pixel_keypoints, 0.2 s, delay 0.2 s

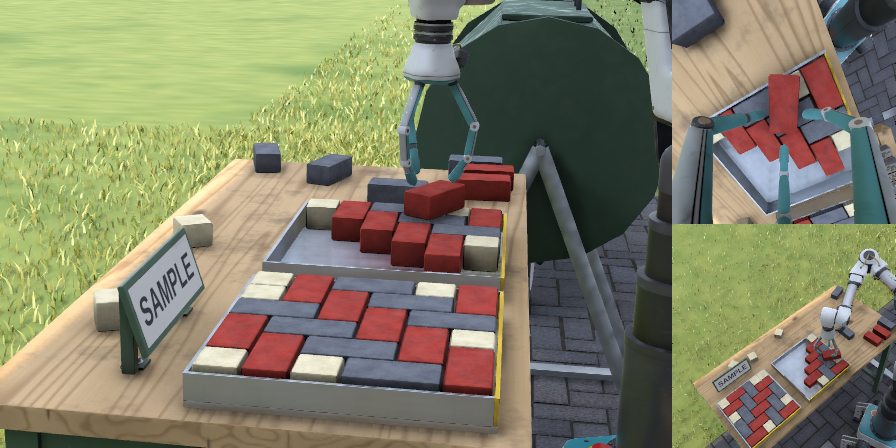R 142 -79 1737, -2 96 27, 38 26 -89, 65, tips 0 -39 199, 34 19 200, -34 20 199. Base. Camera 518, 2 -96 -28

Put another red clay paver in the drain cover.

R592309502576413503602432500t500500500i500500500m500500500 B500500500
